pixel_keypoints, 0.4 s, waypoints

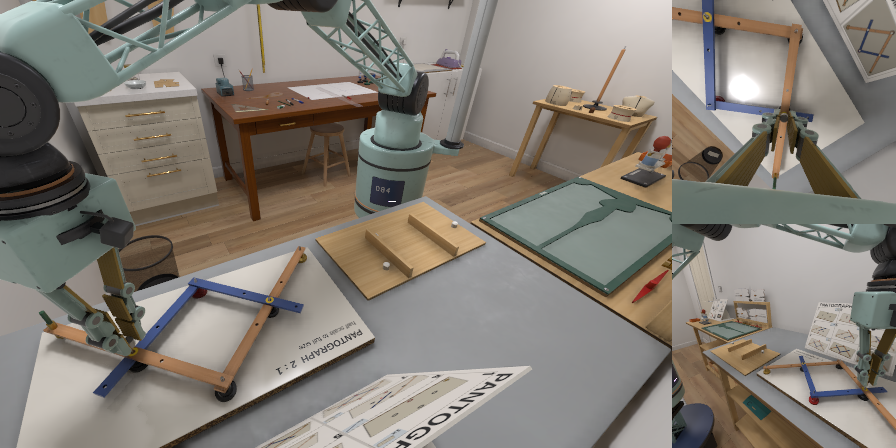R -320 165 464, -4 81 58, -26 56 -79, 14. Base. Camera 512, 3 -81 -58

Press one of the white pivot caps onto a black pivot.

R257592523296665507285681532 B500500500
